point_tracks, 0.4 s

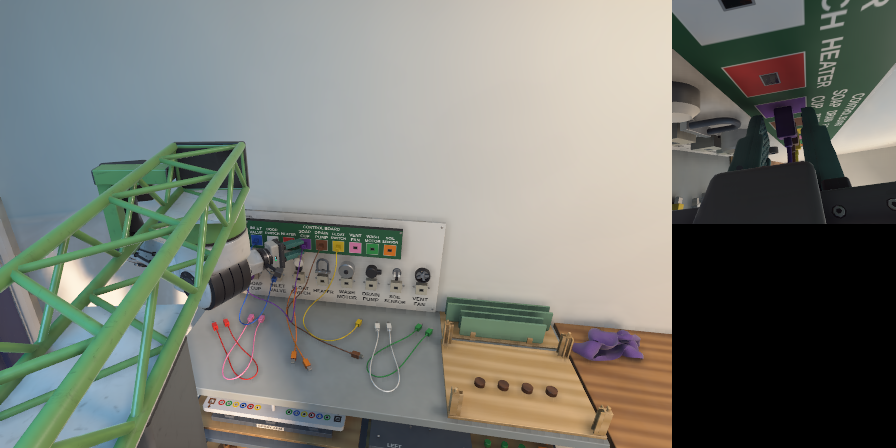R -129 81 1449, 81 -25 54, -1 -91 -42, 30. Base. Camera 930, 0 -91 -42
0: (267.9, 255.9, 1.385)
1: (298.7, 252.1, 1.460)
2: (298.1, 239.6, 1.439)
base: (0.000, 0.000, 0.000)

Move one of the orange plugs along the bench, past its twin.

0: (260.5, 259.4, 1.333)
1: (292.6, 255.7, 1.409)
2: (292.2, 242.7, 1.388)
